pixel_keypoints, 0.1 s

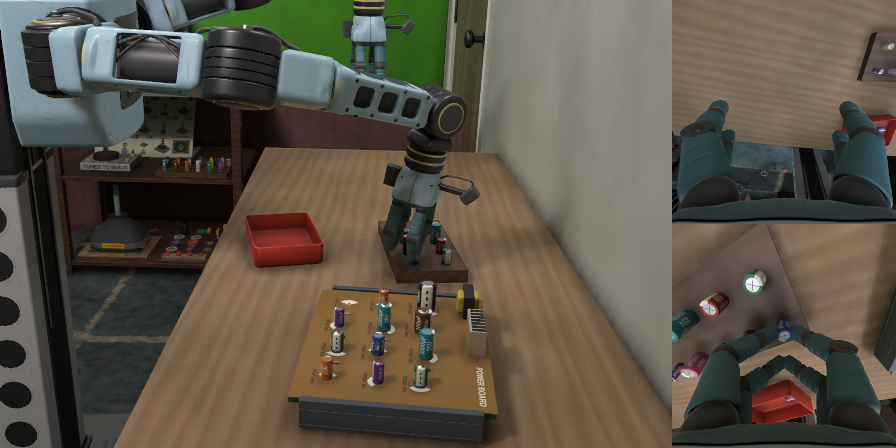R 106 35 1156, -18 90 39, -36 31 -88, 8, tips 18 -12 129, 19 12 131, -19 5 127, -19 -5 127. L 60 -277 1471, -2 94 35, 8 35 -93, 112, tips 19 66 131, 19 -66 131, -19 -66 131, -19 66 131. Base. Camera 480, 2 -94 -35

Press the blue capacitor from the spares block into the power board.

R583421499569525496565531502t500527484i500458466m500468475r500532475 L531198500 B500500500
